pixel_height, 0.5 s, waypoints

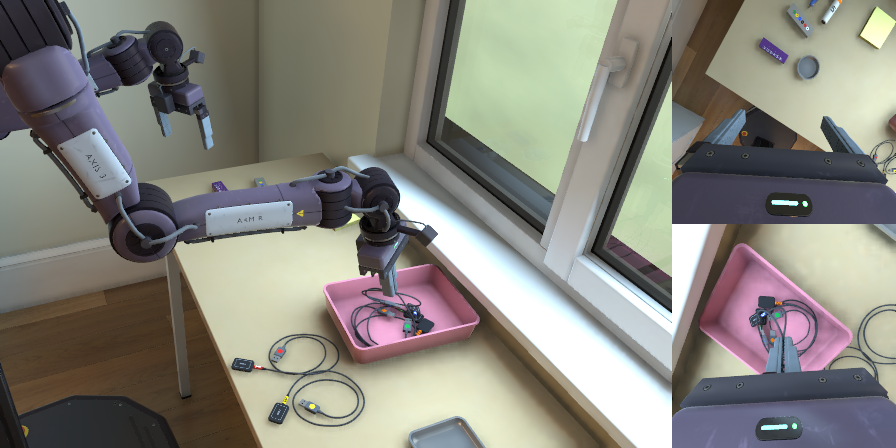R 147 713 853, 23 97 4, -44 14 -89, 2. L -278 607 1193, 14 99 7, 84 -8 -54, 110. Base. Camera 822, 4 56 83, 100 -7 0

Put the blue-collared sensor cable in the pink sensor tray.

R374333034499500512530 L186135215 B500500500
